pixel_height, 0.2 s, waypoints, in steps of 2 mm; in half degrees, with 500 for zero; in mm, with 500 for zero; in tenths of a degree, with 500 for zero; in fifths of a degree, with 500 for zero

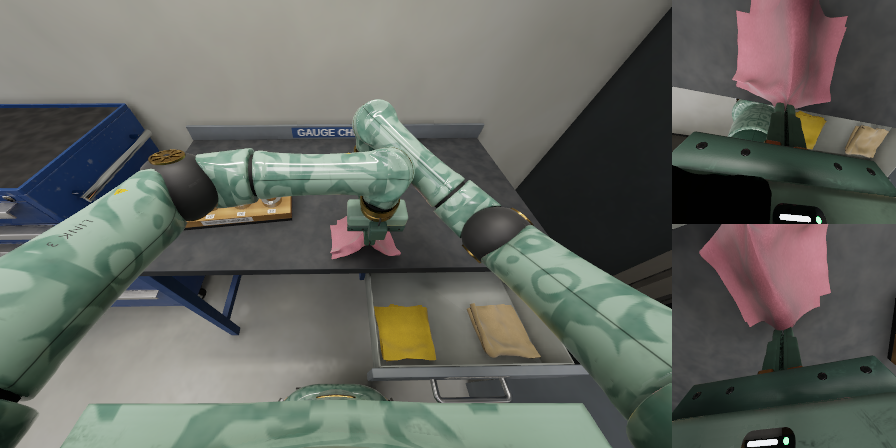R 73 430 422, 0 100 0, -100 0 -1, 2. L 78 432 293, 0 100 9, 100 0 -1, 2. Base. Head 0 52. Camera 1343, 0 79 62, 100 0 0

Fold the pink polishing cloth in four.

R358192467500500500498 L364233466500500501499
